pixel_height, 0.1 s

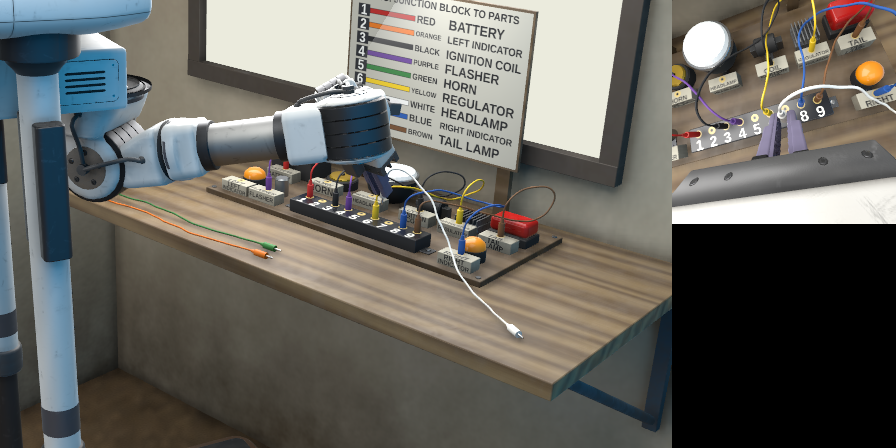R 114 614 1792, 39 82 41, 72 0 -69, 11. Base. Camera 727, 2 36 93, 100 -5 0

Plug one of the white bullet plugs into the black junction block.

R385194096506492495489 B500500500
